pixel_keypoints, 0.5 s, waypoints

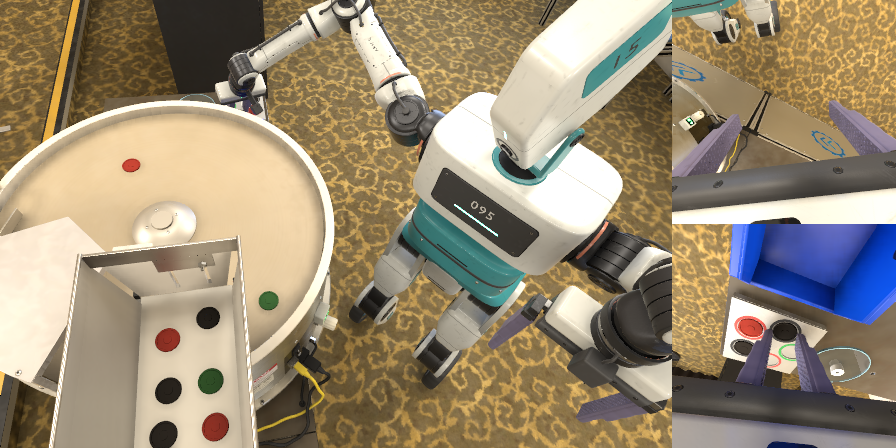R -299 -350 1308, -27 13 95, -90 32 -30, 33. L 281 206 584, -9 53 84, 74 61 -30, 128. Base. Camera 975, 9 -53 -84

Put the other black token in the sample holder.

R404304500412325502392333499 L755685500 B500500500
